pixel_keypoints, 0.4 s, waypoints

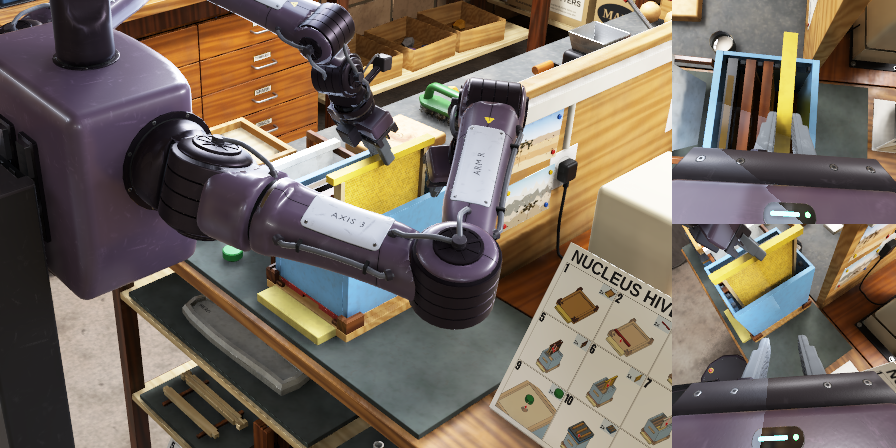R 171 -55 1556, -13 31 94, 98 -8 17, 35. L 79 -120 1775, 37 55 75, 66 40 -63, 18. Base. Camera 1148, 2 -85 -53

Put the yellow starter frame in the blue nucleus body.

R632401500 L519370516547436519539429512 B500500500
